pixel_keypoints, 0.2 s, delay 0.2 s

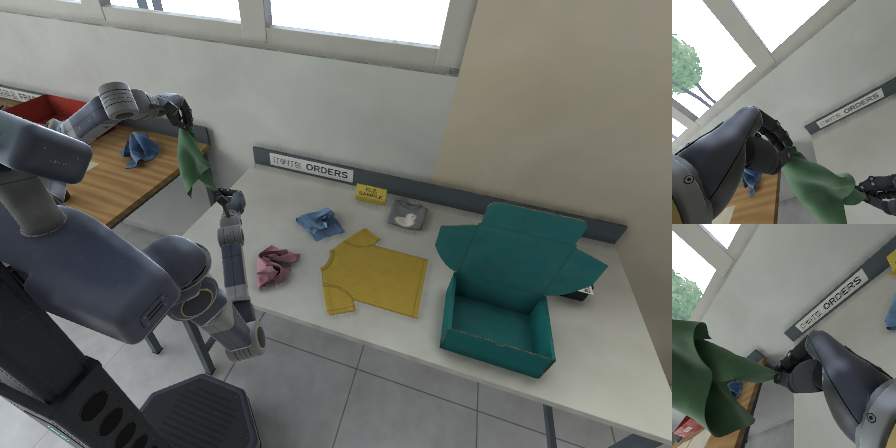R -398 -108 1181, -77 -37 52, 64 -51 58, 0, tips 15 39 126, 21 50 125, 4 49 125, -13 47 121, -28 49 110. L -441 -292 1015, 9 42 90, -21 89 -40, 0, tips 15 -41 122, 21 -55 124, 4 -55 125, -13 -51 122, -28 -53 109. Base. Camera 923, 4 -75 -66

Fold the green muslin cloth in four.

R417459470392451476396446477t501515495i499493497m500498499r500500500l500501500 L324310512348359509350351509t500497499i500503499m500501500r500500500l500500500 B500500500
